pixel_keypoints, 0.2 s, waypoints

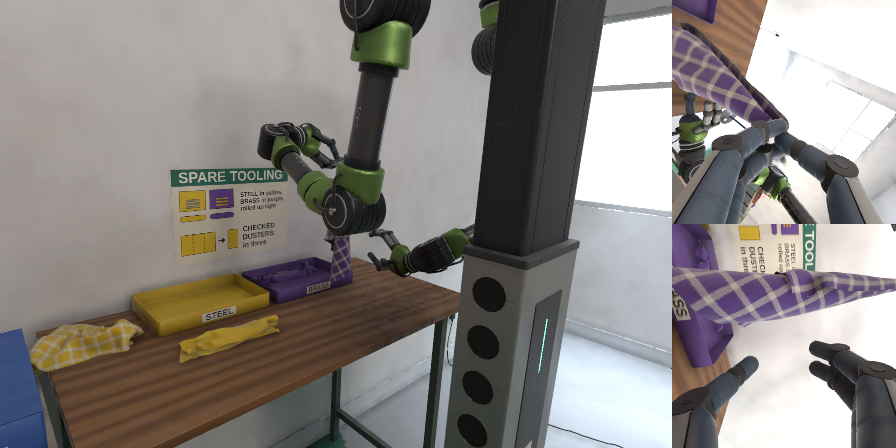R 116 66 1226, -62 -35 70, 13 -93 -34, 52, tips 0 -35 145, 12 34 146, -12 33 146. L 5 -191 1187, 69 37 62, 17 -92 36, 0, tips 0 -1 141, 12 -6 147, -12 0 145. Base. Camera 1344, 4 -98 -21

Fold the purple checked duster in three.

R562562491531546487538512478t500500500i500500500m500500500 L471373500t500483490i500520489m500515491 B500500500
